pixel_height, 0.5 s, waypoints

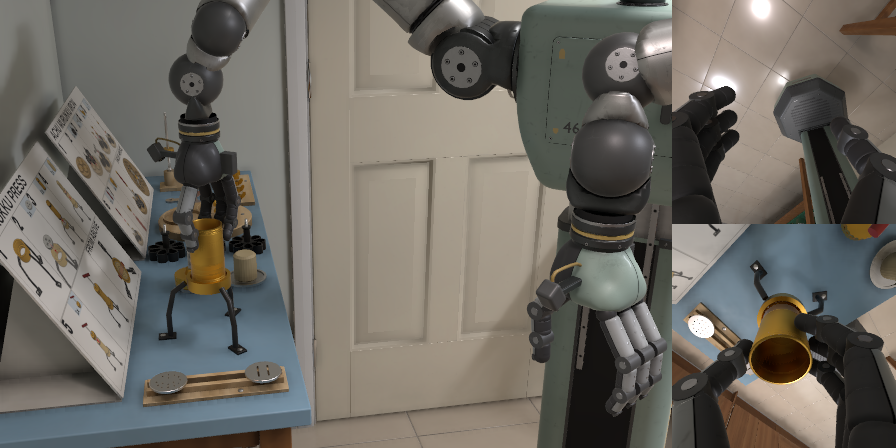R -202 448 1114, -1 100 -1, 40 1 92, 50, tips 0 -37 145, 23 19 147, 0 30 147, -23 21 147. L 257 446 714, -1 100 0, -62 0 78, 88, tips 0 54 145, 23 -52 147, 0 -52 147, -23 -52 147. Base. Camera 620, 0 36 93, 100 1 0

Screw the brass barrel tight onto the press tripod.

R205232172499612499482t500523494i500489496m500488497r500485495 L583369175500500500501t500500500i500499500m500500500r500500500 B500500500
